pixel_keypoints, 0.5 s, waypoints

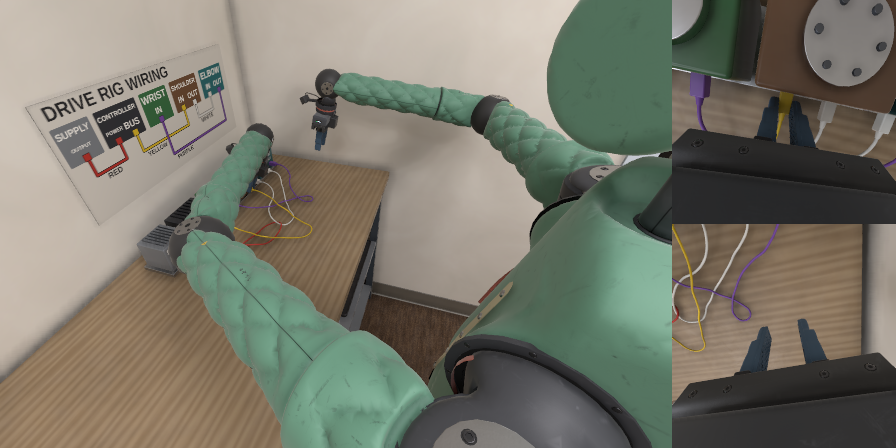R -56 -285 1123, -17 73 67, 30 -61 74, 36. L -306 -132 1126, -32 66 67, 30 -61 74, 15. Base. Camera 1485, 0 -77 -64

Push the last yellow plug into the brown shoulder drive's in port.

R488331500 L419404500417437507410450493 B500500500
